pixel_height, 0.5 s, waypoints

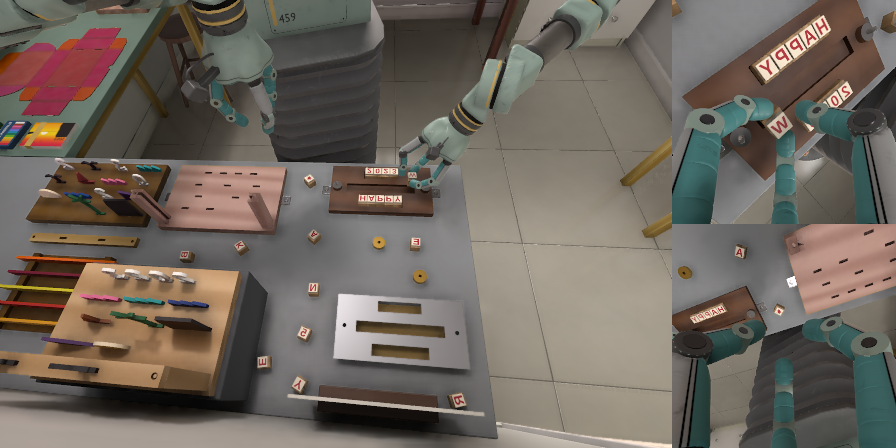R -153 360 411, 0 100 0, -58 0 82, 38, tips 0 -27 146, 24 13 147, -23 13 147. L 129 574 442, -51 85 -10, -85 -49 16, 24, tips 0 20 145, 18 -9 146, -18 -9 146. Base. Camera 640, -6 87 49, 100 7 0

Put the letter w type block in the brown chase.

R258116281500500500501t500500500i500500500m500500500 L408179047501501498485t500500500i496501500m504501499 B500500500
